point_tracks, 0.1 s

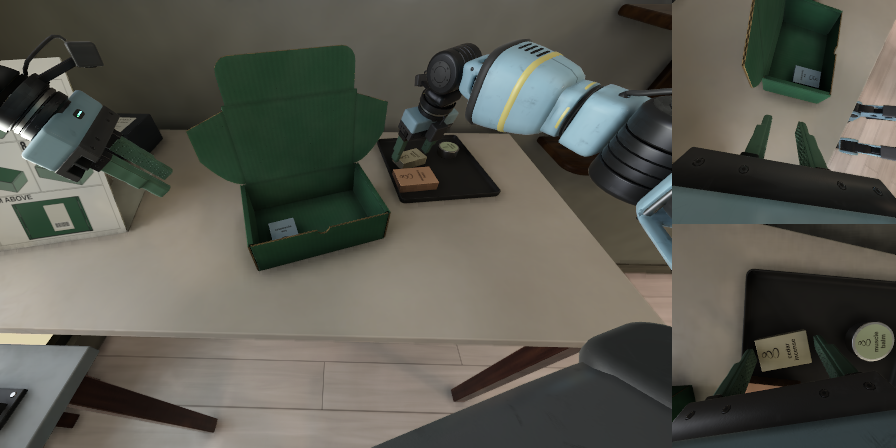R 189 -180 648, -11 46 88, 91 -32 28, 80. L -261 -67 384, 52 43 73, 33 69 -64, 34. Base. Head -17 48. Camera 397, 0 -67 -74
0: (431.5, 110.0, 0.543)
1: (393.7, 155.7, 0.634)
2: (426.9, 146.0, 0.662)
10: (51.1, 118.6, 0.296)
11: (156.6, 188.7, 0.367)
12: (160.5, 167.6, 0.402)
base: (0.000, 0.000, 0.000)
head: (-0.298, 0.839)

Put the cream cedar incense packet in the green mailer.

0: (430.2, 116.6, 0.553)
1: (393.1, 160.3, 0.645)
2: (425.2, 151.0, 0.673)
10: (50.6, 118.6, 0.296)
11: (156.3, 188.7, 0.367)
12: (160.2, 167.7, 0.401)
head: (-0.299, 0.837)
